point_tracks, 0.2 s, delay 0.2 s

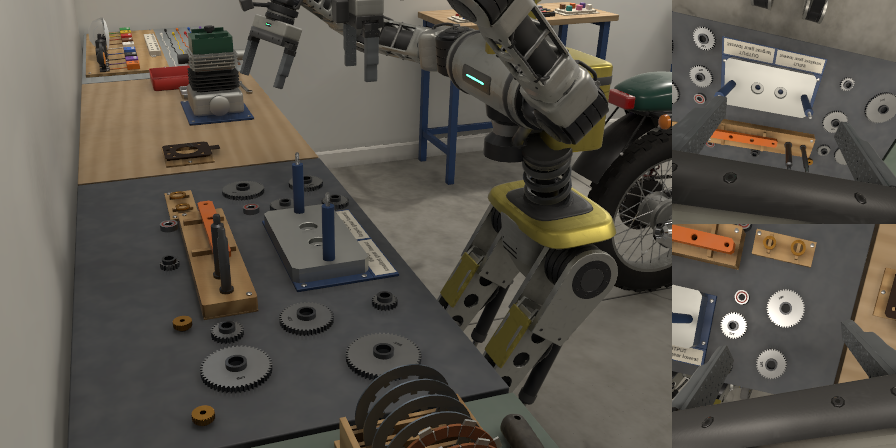R -160 -320 1618, -32 93 21, -66 -37 65, 110. L 42 -271 1284, 1 91 42, 26 40 -88, 110. Base. Camera 648, -1 -91 -42
0: (277.9, 20.4, 1.593)
1: (279.7, 82.4, 1.576)
2: (243.6, 67.7, 1.660)
10: (359.2, -7.2, 1.234)
11: (370.7, 73.9, 1.227)
12: (348.8, 57.4, 1.341)
base: (0.000, 0.000, 0.000)

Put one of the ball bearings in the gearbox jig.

0: (271.7, 16.8, 1.539)
1: (261.2, 79.0, 1.513)
2: (238.9, 64.2, 1.617)
10: (359.4, -7.3, 1.234)
11: (370.8, 73.8, 1.228)
12: (348.9, 57.2, 1.342)
